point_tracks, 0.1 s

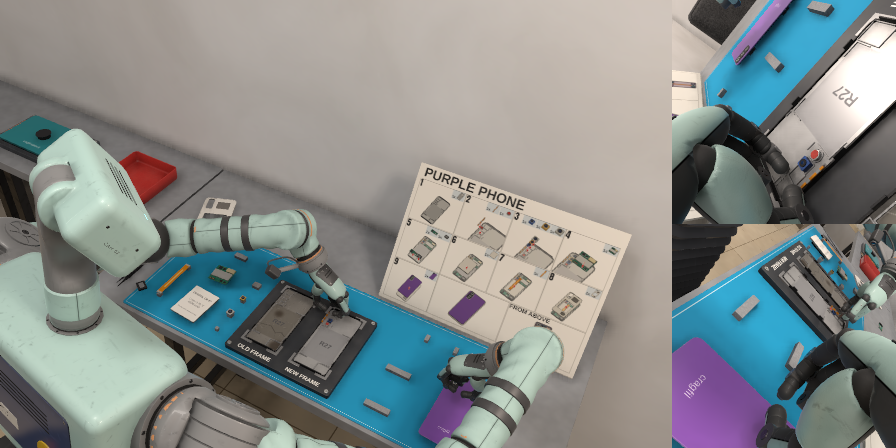R 218 302 1182, -4 75 66, -85 -38 38, 1, tips 15 29 91, 15 50 92, 6 36 62. L -12 183 1364, -4 75 66, -87 -35 34, 5, tips 14 -27 91, 15 -52 92, 6 -37 62. Base. Camera 1053, 4 -75 -66
0: (469.3, 350.4, 1.103)
1: (462.9, 395.5, 1.178)
2: (452.0, 389.9, 1.186)
3: (0.015, 0.029, 0.091)
4: (0.015, 0.050, 0.092)
5: (0.006, 0.036, 0.062)
10: (331.4, 271.2, 1.285)
11: (323.9, 309.8, 1.369)
12: (334.4, 314.6, 1.360)
13: (0.014, -0.027, 0.091)
14: (0.015, -0.052, 0.092)
15: (0.006, -0.037, 0.062)
base: (0.000, 0.000, 0.000)

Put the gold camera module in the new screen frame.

0: (469.6, 350.8, 1.103)
1: (463.2, 395.9, 1.178)
2: (452.2, 390.2, 1.186)
3: (0.014, 0.029, 0.091)
5: (0.006, 0.037, 0.062)
10: (331.7, 272.9, 1.289)
11: (324.1, 311.6, 1.372)
12: (334.5, 316.4, 1.363)
15: (0.005, -0.037, 0.062)
